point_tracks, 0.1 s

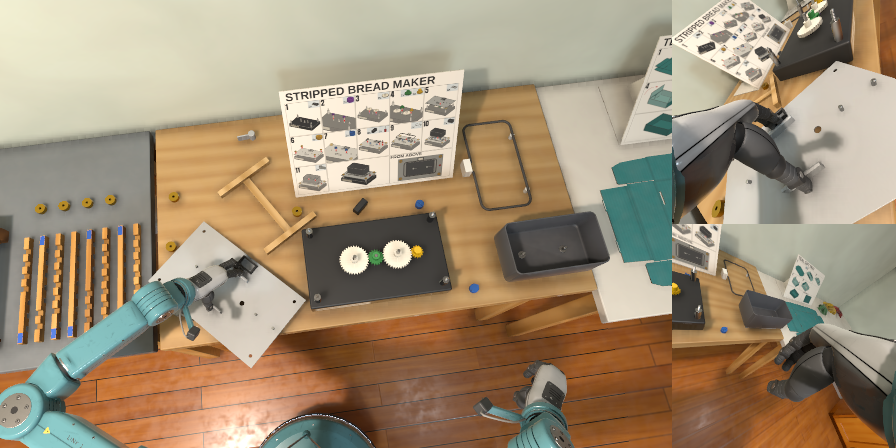R 345 294 883, 0 32 95, 68 -69 23, 26, tips 15 26 125, 24 67 126, 7 67 126. L -271 160 1167, 6 37 93, -61 75 -26, 96, tips 15 3 126, 21 -108 123, 4 -108 125. Base. Camera 1195, 0 -32 -95
0: (553.0, 384.8, 0.769)
1: (517.6, 395.0, 0.878)
2: (532.7, 375.4, 0.888)
3: (0.015, 0.026, 0.125)
4: (0.024, 0.067, 0.126)
5: (0.007, 0.067, 0.126)
10: (206.7, 276.0, 1.056)
11: (205.5, 308.9, 1.151)
12: (237.8, 271.0, 1.182)
13: (0.015, 0.003, 0.126)
14: (0.021, -0.108, 0.123)
15: (0.004, -0.108, 0.125)
base: (0.000, 0.000, 0.000)

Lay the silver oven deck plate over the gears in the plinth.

0: (553.1, 385.1, 0.769)
1: (517.7, 395.2, 0.877)
2: (532.8, 375.6, 0.888)
3: (0.015, 0.027, 0.125)
5: (0.006, 0.067, 0.126)
10: (205.3, 275.0, 1.041)
11: (206.2, 305.6, 1.139)
12: (234.8, 272.1, 1.165)
13: (0.016, -0.022, 0.128)
14: (0.021, -0.090, 0.128)
15: (0.004, -0.100, 0.126)
